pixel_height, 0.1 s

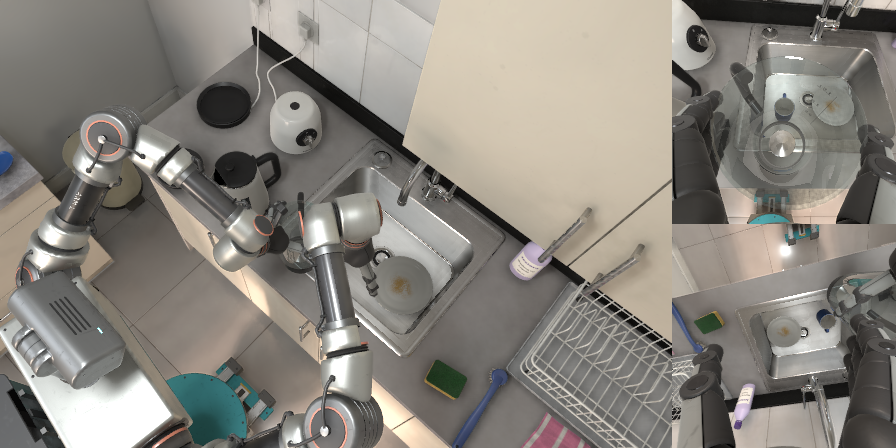R 71 1048 411, 0 100 0, -65 0 76, 126, tips 0 -75 145, 23 74 147, 0 74 147, -23 74 147. L -53 1194 565, 52 66 54, 72 0 -69, 126, tips 0 86 138, 23 -67 147, 0 -68 146, -23 -65 147. Base. Camera 1441, 4 90 44, 100 -4 0

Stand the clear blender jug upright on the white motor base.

R349264393500500500500 L296227249500500500496t500481509i500521503m500518503r500519503 B497500515
